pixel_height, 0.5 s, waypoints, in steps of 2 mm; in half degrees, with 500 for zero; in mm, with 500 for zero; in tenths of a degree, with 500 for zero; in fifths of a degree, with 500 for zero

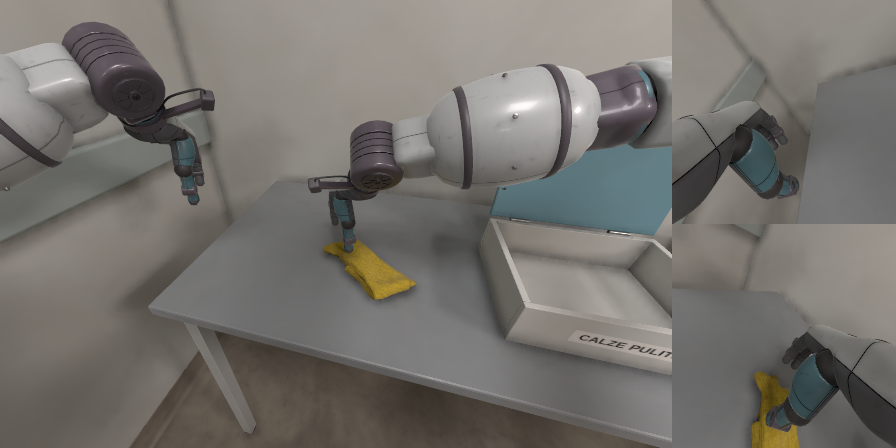R 17 369 502, 0 100 0, -21 0 98, 85, tips 22 5 153, 30 111 155, 6 110 155. L -305 254 504, -1 100 0, 35 1 -94, 60, tips 21 -17 154, 30 -98 155, 6 -98 154. Base. Head -10 35. Camera 1248, 0 57 82, 100 0 0

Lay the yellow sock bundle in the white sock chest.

R364242440500432501501t500500500i500500500m500500500 L193186497500500500499t500500500i500500500m500500500 B500500500 E500500
